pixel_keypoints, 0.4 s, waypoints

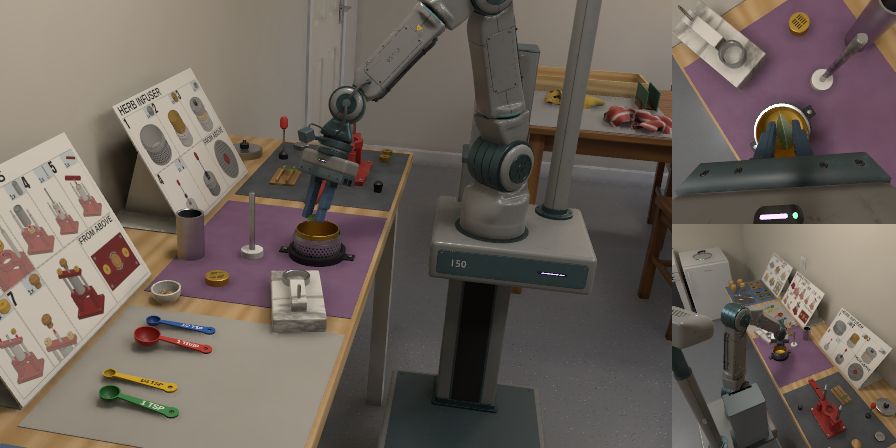R -44 -20 1484, -30 95 8, -77 -29 57, 22. Base. Camera 651, 4 -92 -39

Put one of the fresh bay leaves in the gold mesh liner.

R495397498485488498471480496 B500500500
